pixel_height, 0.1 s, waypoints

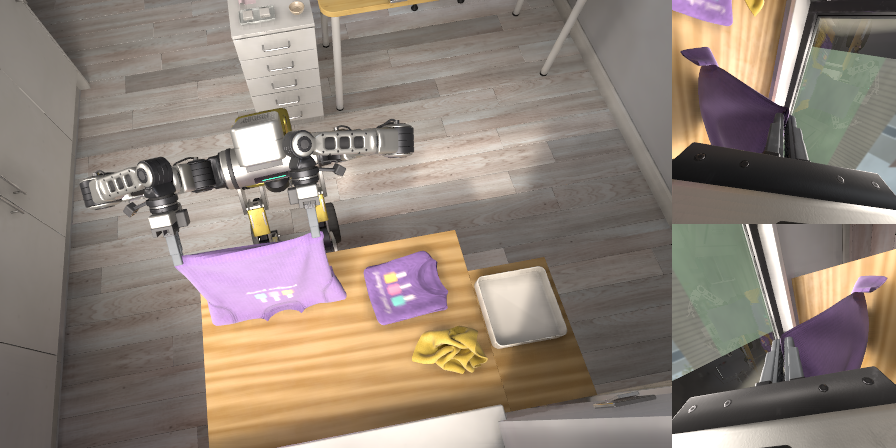R -411 1002 358, 14 63 -77, -11 78 62, 5. L -90 1000 422, 15 62 -77, 11 -79 -61, 4. Base. Camera 1459, -4 91 40, 100 4 0

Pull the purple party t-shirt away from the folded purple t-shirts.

R173241480498500500502 L311213481498500500496 B500500500
